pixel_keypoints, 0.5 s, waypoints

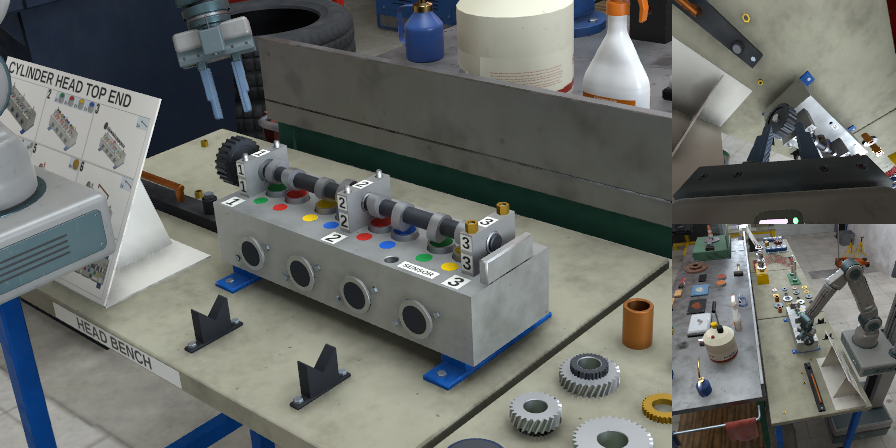R -153 -171 1550, 25 97 7, 97 -25 -1, 32. Base. Camera 712, -9 -90 -43

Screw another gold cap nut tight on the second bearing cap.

R354305548360424537392411548 B500500500
